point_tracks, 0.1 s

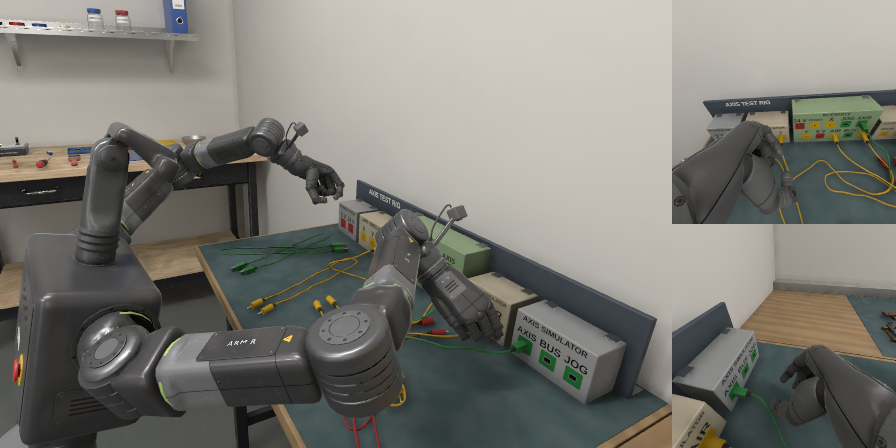R 265 182 753, 51 70 49, 37 33 -86, 14, tips 15 26 124, 15 67 126, 7 43 74, -10 40 66, -21 39 59. L -12 -51 1065, 35 94 -3, -70 24 -67, 13, tips 17 -27 106, 17 -67 108, 6 -44 74, -10 -40 66, -21 -39 59. Base. Camera 531, 2 -94 -35
0: (460.8, 283.5, 0.694)
1: (479.7, 321.5, 0.768)
2: (492.8, 332.0, 0.738)
3: (0.015, 0.026, 0.124)
4: (0.015, 0.067, 0.126)
5: (0.007, 0.043, 0.074)
6: (-0.010, 0.040, 0.066)
7: (-0.021, 0.039, 0.059)
10: (313.4, 157.3, 1.069)
11: (325.6, 203.7, 1.054)
12: (335.1, 200.9, 1.077)
13: (0.017, -0.027, 0.106)
14: (0.017, -0.067, 0.108)
15: (0.006, -0.044, 0.074)
16: (-0.010, -0.040, 0.066)
17: (-0.021, -0.039, 0.059)
base: (0.000, 0.000, 0.000)

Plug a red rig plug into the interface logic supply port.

0: (459.7, 282.3, 0.696)
1: (478.7, 320.4, 0.770)
2: (491.8, 330.8, 0.740)
4: (0.015, 0.068, 0.125)
10: (312.8, 157.2, 1.072)
11: (325.0, 203.5, 1.056)
12: (334.5, 200.7, 1.079)
13: (0.017, -0.026, 0.106)
17: (-0.022, -0.039, 0.059)
base: (0.012, 0.041, -0.047)
